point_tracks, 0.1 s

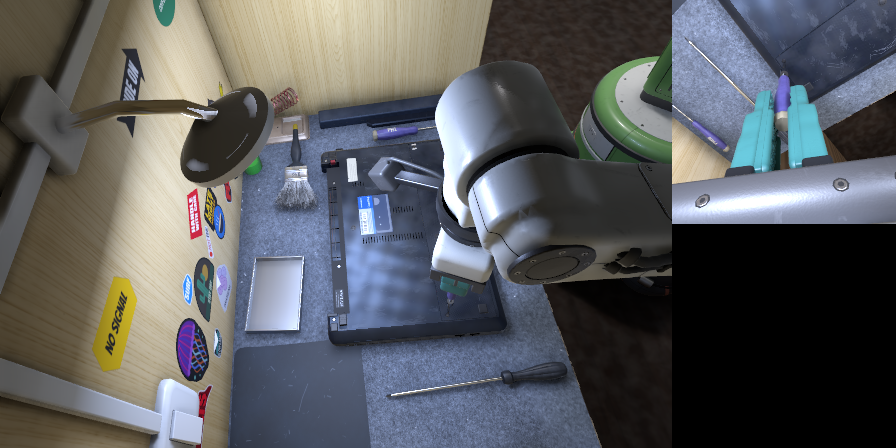R 135 58 479, 11 53 84, 37 -81 46, 13. Camera 1353, -11 -53 -84
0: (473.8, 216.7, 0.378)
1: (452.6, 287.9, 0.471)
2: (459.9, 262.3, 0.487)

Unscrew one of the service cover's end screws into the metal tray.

0: (474.8, 215.6, 0.378)
1: (449.6, 280.6, 0.476)
2: (465.0, 267.9, 0.482)
